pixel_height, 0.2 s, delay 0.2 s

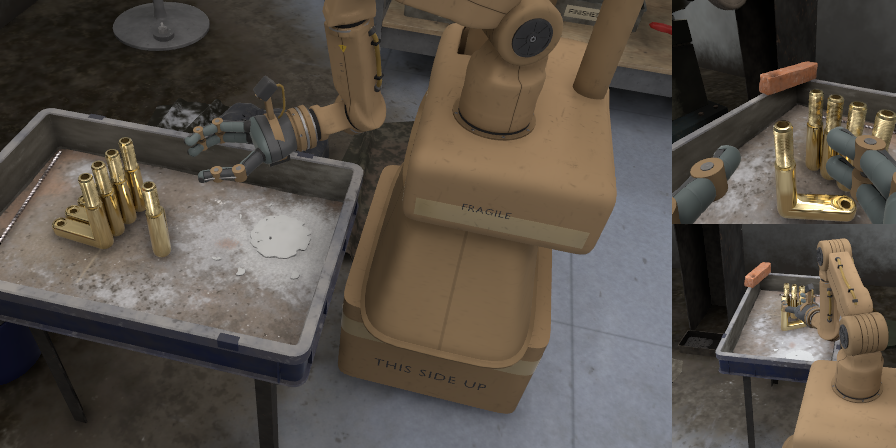R -150 543 652, -92 13 -37, -37 0 93, 50, tips 0 -33 123, 10 31 123, -10 31 123. Camera 703, 3 71 71, 100 -5 0

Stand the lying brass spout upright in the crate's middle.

done
